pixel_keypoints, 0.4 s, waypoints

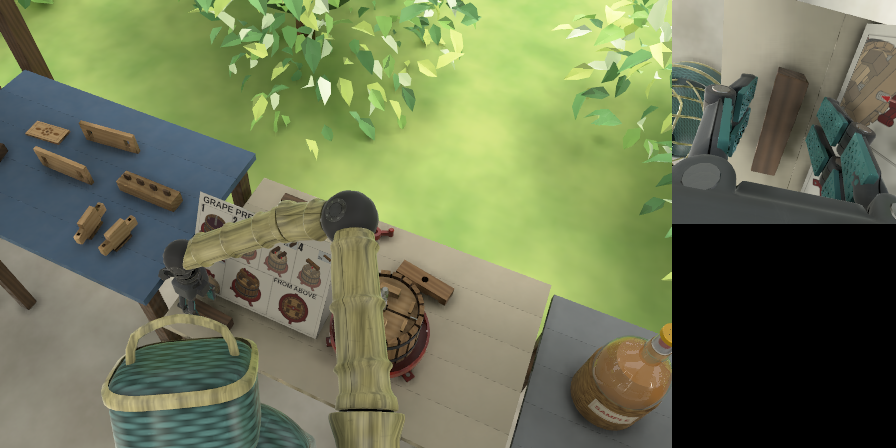R -381 217 1572, -1 59 81, 50 -70 52, 60. Base. Camera 2207, 0 -59 -81

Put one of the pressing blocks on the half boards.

R356588513360628519369612505 B500500500
